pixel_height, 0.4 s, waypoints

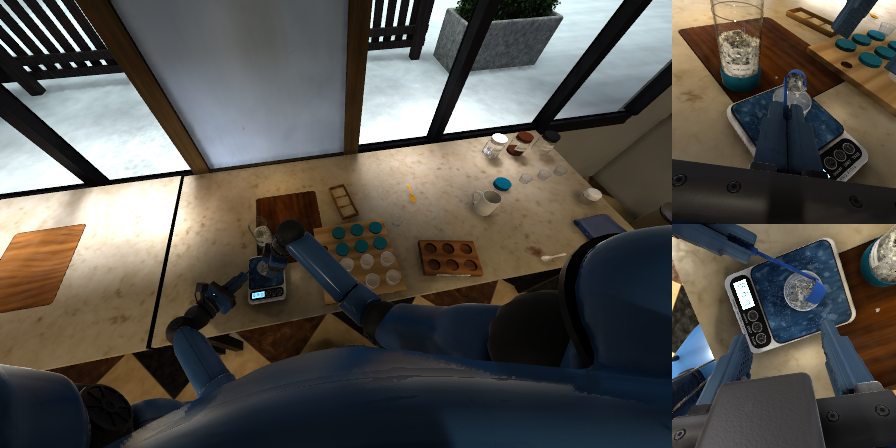R -214 764 329, -42 91 0, 0 0 100, 66. L -322 809 298, 48 34 81, 85 3 -52, 6. Base. Head -10 57. Camera 922, 0 84 54, 100 0 0

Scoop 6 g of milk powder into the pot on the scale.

R271263159500500500500 L242278105509500494494 B500500500 E500500
